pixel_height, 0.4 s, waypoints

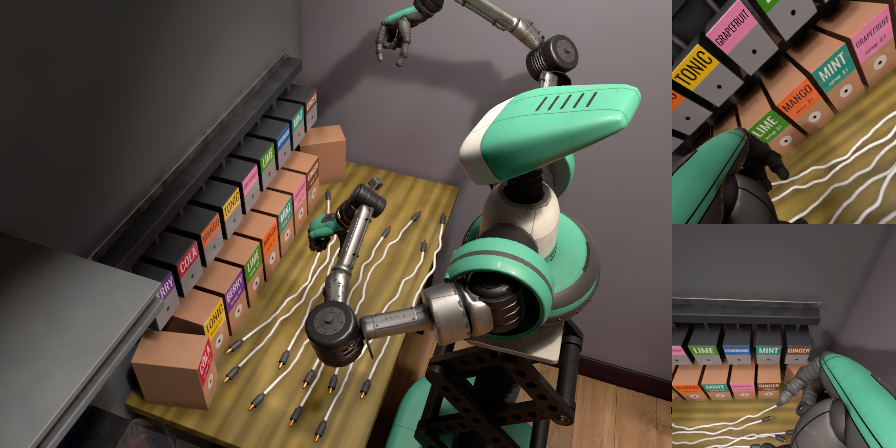R 132 715 1380, -21 88 -43, -72 15 67, 30, tips 15 12 124, 15 71 125, 6 43 74, -10 40 66, -22 39 59. L -17 1048 1040, 1 100 -4, 92 -2 -40, 29, tips 15 -12 124, 15 -70 125, 6 -43 74, -10 -40 66, -21 -39 60. Base. Camera 1264, 0 68 73, 100 0 0

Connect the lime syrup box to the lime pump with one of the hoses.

R375069510469519507484t500515498i501488497m500500499r500501499l501500499 L323253212498503500484t500485498i501512497m500500499r500500499l500500499 B500500500
